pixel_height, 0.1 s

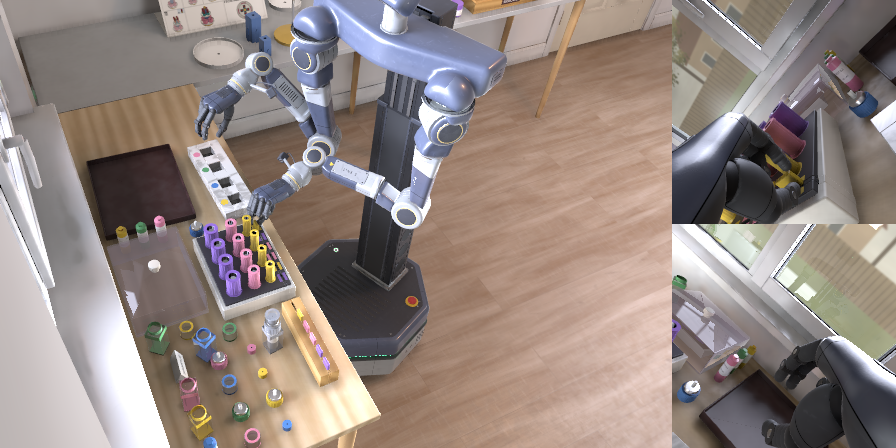R -271 1206 1415, -30 90 -31, -64 -43 -63, 42, tips 15 18 124, 24 75 126, 6 75 125, -10 40 66, -22 39 60. L -136 1363 1237, -32 83 -45, 74 52 43, 6, tips 15 -32 123, 15 -62 126, 7 -44 69, -10 -41 61, -22 -39 57. Base. Camera 1442, 5 74 67, 100 -7 0

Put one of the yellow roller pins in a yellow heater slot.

R211132237500500500499t500500500i500500500m500500500r500500500l500500500 L255213107501500498504t501504501i500501500m500501502r500500502l500499501 B500500500
